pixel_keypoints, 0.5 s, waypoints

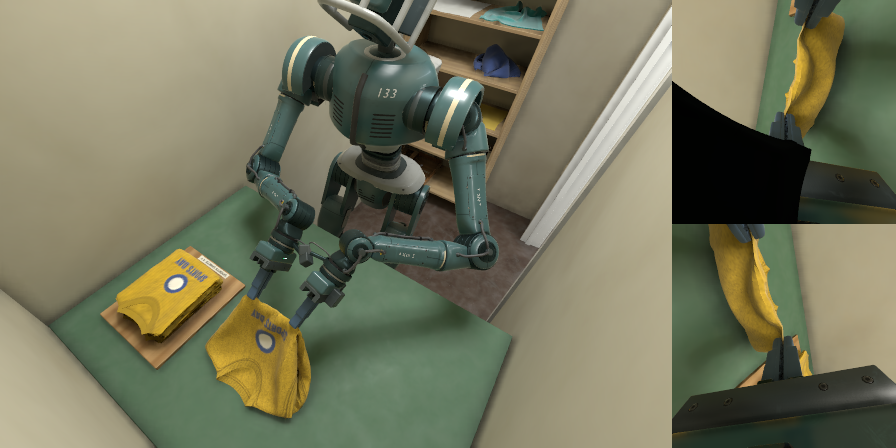R -188 159 794, -49 87 0, -33 -18 -92, 2. L -85 211 749, -61 79 7, 34 18 92, 2. Base. Camera 1633, 3 -68 -73

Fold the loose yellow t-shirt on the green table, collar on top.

R452533543431598541427598550 L502577545471637543468638552 B500500500
